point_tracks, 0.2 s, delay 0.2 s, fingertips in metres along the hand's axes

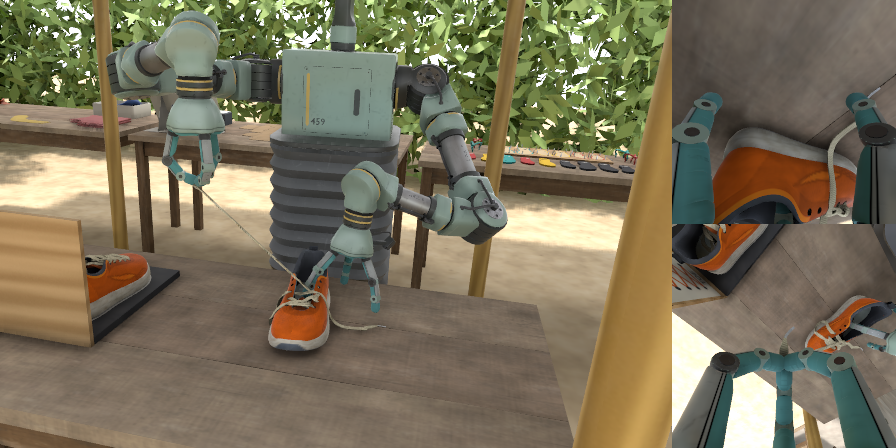R -242 -71 959, -5 95 32, 100 2 8, 0, tips 0 -7 134, 6 4 135, -7 4 134. L 14 145 1163, -19 95 25, 81 29 -50, 142, tips 0 82 146, 71 -41 147, -71 -42 146. Base. Camera 535, 5 -95 -32
0: (194.7, 113.6, 0.921)
1: (191.2, 182.5, 0.958)
2: (202.8, 182.8, 0.960)
3 thumb: (0.000, -0.007, 0.134)
4 index: (0.006, 0.004, 0.135)
5 middle: (-0.007, 0.004, 0.134)
10: (352.5, 237.8, 1.133)
11: (373.7, 305.0, 1.122)
12: (311.2, 277.9, 1.204)
13 thumb: (0.000, 0.082, 0.146)
14 index: (0.071, -0.041, 0.147)
15 middle: (-0.071, -0.042, 0.146)
base: (0.000, 0.000, 0.000)

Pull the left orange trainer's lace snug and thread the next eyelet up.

0: (194.2, 113.2, 0.920)
1: (190.8, 182.2, 0.958)
2: (202.4, 182.5, 0.959)
3 thumb: (0.000, -0.001, 0.129)
4 index: (-0.002, -0.002, 0.128)
5 middle: (0.002, -0.001, 0.128)
10: (352.1, 239.4, 1.135)
11: (373.5, 306.4, 1.124)
12: (310.9, 279.4, 1.205)
13 thumb: (0.000, 0.083, 0.146)
15 middle: (-0.071, -0.040, 0.146)
